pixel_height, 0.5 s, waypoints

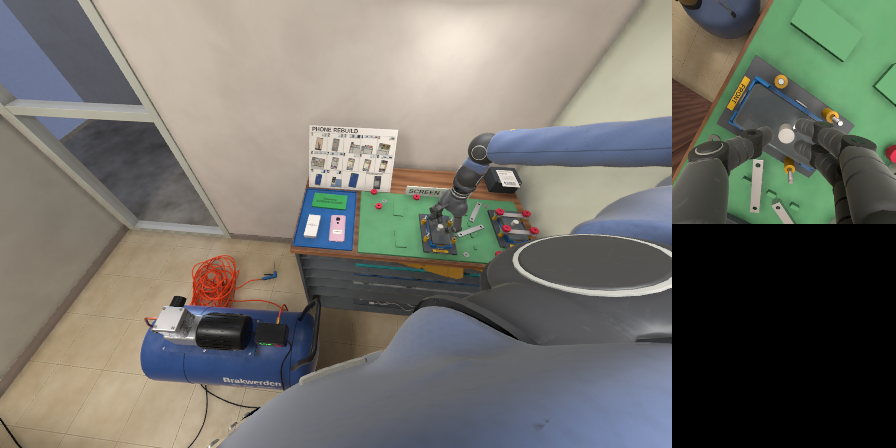R 425 800 611, 0 100 0, -42 0 91, 27, tips 0 -26 177, 15 24 178, -15 24 178. Base. Head -28 52. Camera 879, 0 79 61, 100 0 0

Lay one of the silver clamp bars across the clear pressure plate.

R455218112500501500487t500508500i500493500m500493501 B500500500 E500500
